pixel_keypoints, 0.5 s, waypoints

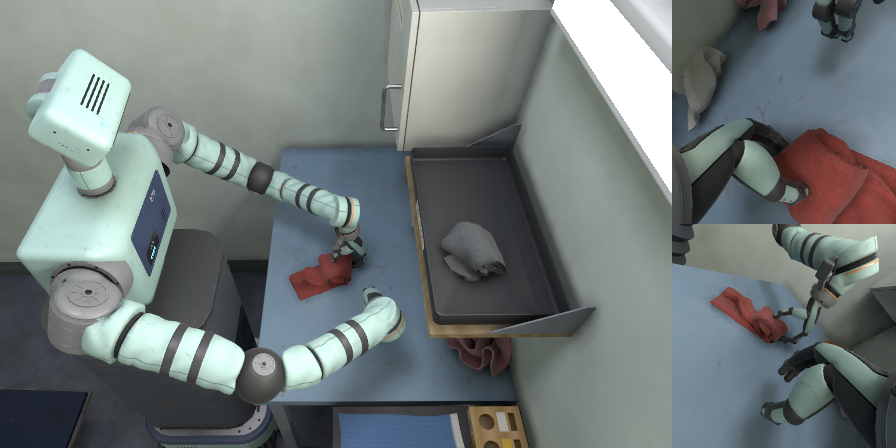R 84 217 1125, 2 57 82, -7 -82 57, 40, tips 12 13 104, 17 66 105, 4 66 105. L 24 107 1259, -47 59 66, -88 -24 -41, 51, tips 13 -9 104, 17 -72 105, 3 -71 105. Base. Camera 1072, -2 -63 -77

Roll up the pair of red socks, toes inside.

R534596500534646498531609501t500500500 L527521502497554506514560500t500493500i500510500m500509500 B500500500
